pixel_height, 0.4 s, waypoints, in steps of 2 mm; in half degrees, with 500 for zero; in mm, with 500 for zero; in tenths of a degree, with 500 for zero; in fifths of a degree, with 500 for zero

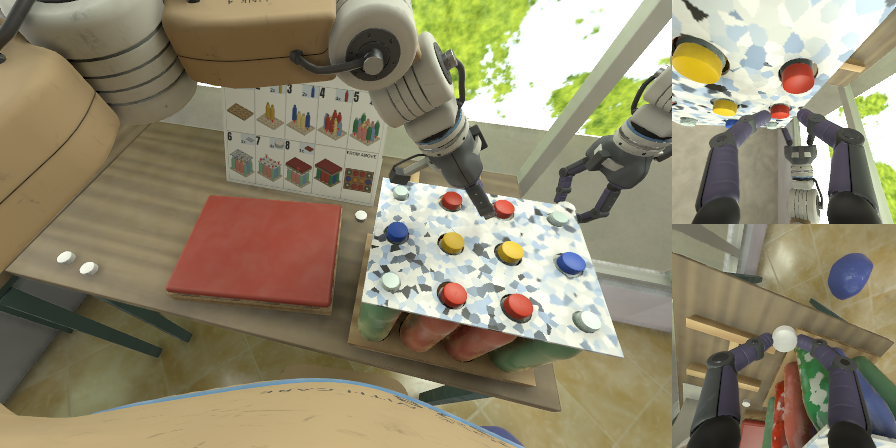R 443 421 336, 0 100 0, 10 0 -100, 24, tips 0 -20 145, 0 21 146. L 224 329 284, 64 77 4, -6 0 100, 30, tips 0 23 146, 0 -23 147. Base. Head 7 55. Camera 1385, 0 82 57, 100 0 0

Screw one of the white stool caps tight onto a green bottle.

R599179527499404501485t500518493i500473489 L480195528500500500501t500500500i500500500 B500500500
